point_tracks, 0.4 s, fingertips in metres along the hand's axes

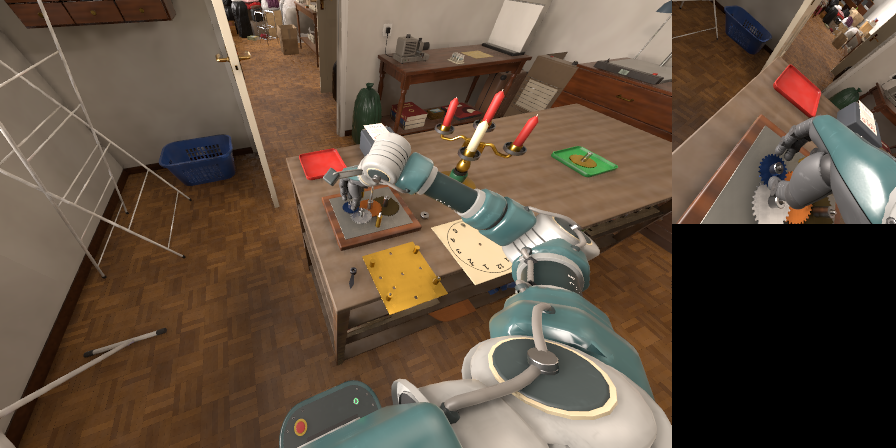R 41 -63 619, 0 64 77, -35 -72 60, 29, tips 15 25 124, 23 68 126, 6 69 125, -10 40 66, -21 39 60. Base. Head -20 50. Camera 1354, 0 -64 -77
0: (352.5, 163.2, 0.527)
1: (353.3, 206.0, 0.604)
2: (346.4, 194.4, 0.634)
3 thumb: (0.015, 0.025, 0.124)
4 index: (0.023, 0.068, 0.126)
5 middle: (0.006, 0.069, 0.125)
6 ring: (-0.010, 0.040, 0.066)
7 little: (-0.021, 0.039, 0.060)
base: (0.000, 0.000, 0.000)
head: (-0.348, 0.874)

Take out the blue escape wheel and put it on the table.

0: (352.3, 165.6, 0.532)
1: (352.7, 207.2, 0.611)
2: (346.4, 196.4, 0.638)
3 thumb: (0.015, 0.027, 0.124)
4 index: (0.023, 0.064, 0.126)
5 middle: (0.006, 0.066, 0.125)
6 ring: (-0.010, 0.041, 0.065)
7 little: (-0.021, 0.039, 0.059)
